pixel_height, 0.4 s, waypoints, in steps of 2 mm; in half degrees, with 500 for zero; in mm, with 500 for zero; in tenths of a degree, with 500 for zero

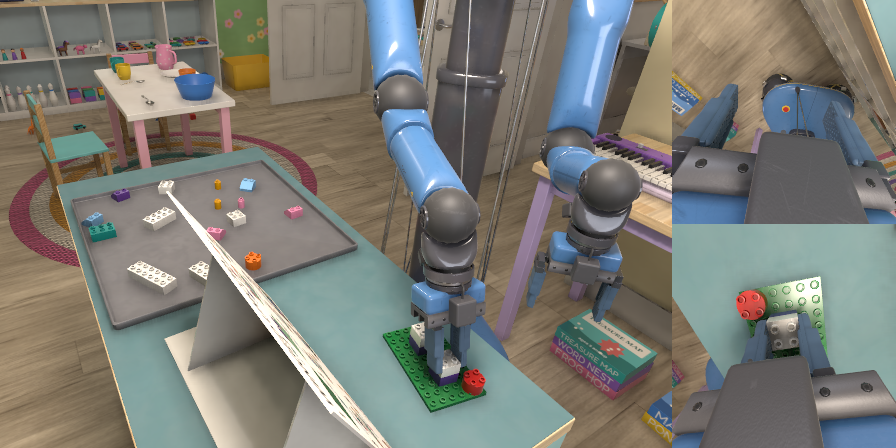R 188 548 509, 9 96 -25, -93 0 -36, 30. L 403 528 618, 0 100 0, -96 0 29, 94. Base. Camera 1394, 2 53 85, 100 -4 0

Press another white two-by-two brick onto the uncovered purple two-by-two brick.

R446357423501500500515 L563304433500500500500 B500500500
